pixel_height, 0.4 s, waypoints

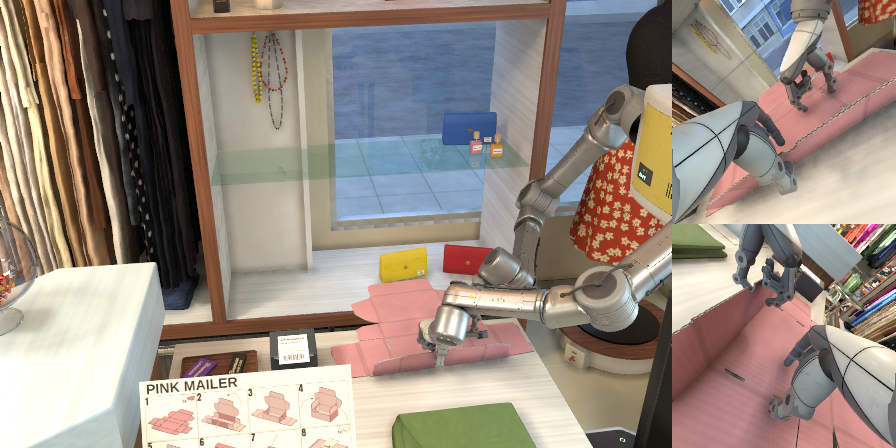R 309 1100 1491, -1 100 0, -99 -1 -14, 38, tips 12 13 133, 14 87 135, 7 47 77, -11 44 69. L 227 1072 1367, -3 99 14, 17 14 -98, 15, tips 16 -28 122, 18 -72 124, 6 -47 80, -11 -44 71. Base. Camera 1118, -1 45 89, 100 3 0

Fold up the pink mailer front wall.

R458339000500500499498t500502501i502499501m500500501r500500500 L433355045500500500489t502492500i501508500m500500500r500500500 B500500500
